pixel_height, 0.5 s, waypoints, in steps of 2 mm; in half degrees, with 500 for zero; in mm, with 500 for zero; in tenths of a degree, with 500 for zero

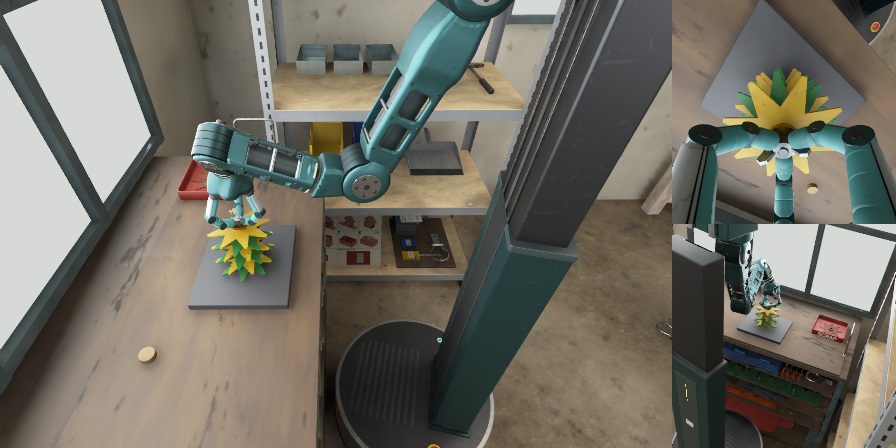R -212 563 624, 0 100 -1, 16 -1 -99, 15, tips 0 -15 135, 12 7 137, -16 9 138. Base. Camera 1518, 0 67 74, 100 0 0

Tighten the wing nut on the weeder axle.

R236215487500499500515t500489500i511506499m493505498 B500500500
